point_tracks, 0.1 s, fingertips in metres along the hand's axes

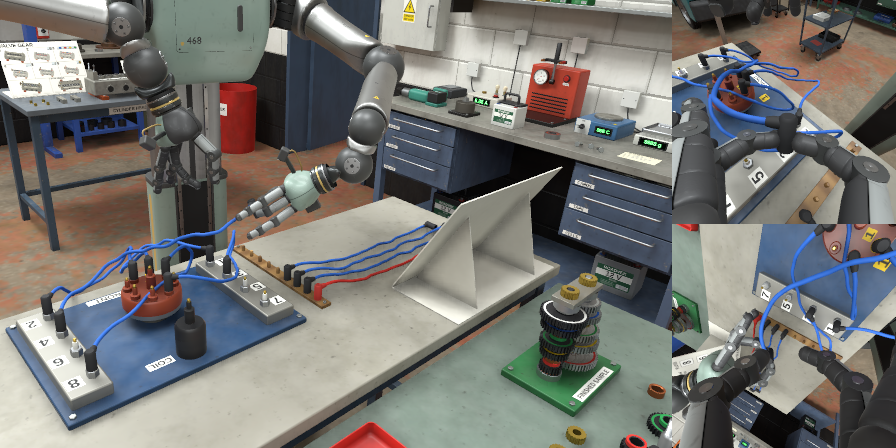R -262 -89 1113, 37 85 38, -87 17 47, 29, tips 0 -24 145, 23 102 129, 0 23 146, -23 103 129. L -173 -30 1188, -90 39 21, 4 -40 92, 9, tips 0 16 129, 23 -84 143, 0 -11 131, -23 -78 145. Base. Camera 672, 6 -91 -41
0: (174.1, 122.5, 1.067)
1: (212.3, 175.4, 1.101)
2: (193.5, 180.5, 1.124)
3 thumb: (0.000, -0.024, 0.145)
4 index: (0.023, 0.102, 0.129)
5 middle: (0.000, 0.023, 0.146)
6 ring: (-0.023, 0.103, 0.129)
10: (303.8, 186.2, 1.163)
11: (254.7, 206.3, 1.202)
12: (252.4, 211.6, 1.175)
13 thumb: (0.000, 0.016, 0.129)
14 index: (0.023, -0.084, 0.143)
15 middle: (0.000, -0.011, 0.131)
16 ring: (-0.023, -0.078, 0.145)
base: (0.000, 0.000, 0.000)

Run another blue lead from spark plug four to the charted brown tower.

0: (195.2, 127.6, 1.100)
1: (234.9, 176.6, 1.132)
2: (217.1, 182.7, 1.157)
6 ring: (-0.023, 0.102, 0.129)
10: (303.8, 186.1, 1.163)
11: (254.4, 207.1, 1.197)
12: (252.8, 210.7, 1.179)
13 thumb: (0.000, 0.006, 0.123)
14 index: (0.023, -0.088, 0.141)
15 middle: (0.000, 0.007, 0.118)
